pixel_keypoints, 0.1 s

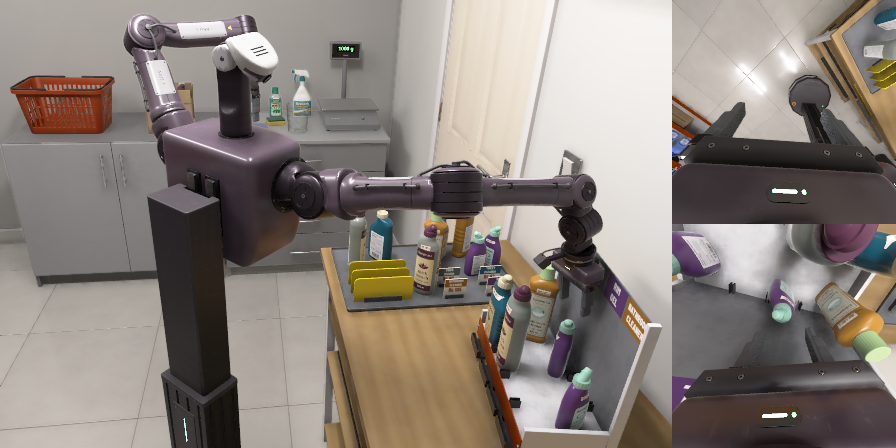R 543 178 1246, 16 85 51, -32 -44 84, 60. L -295 -347 1720, -3 89 45, 80 30 -53, 110. Base. Camera 959, 3 -89 -45

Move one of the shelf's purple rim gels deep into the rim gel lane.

R737557505746637503724607504 L404277500421340500392328500 B500500500
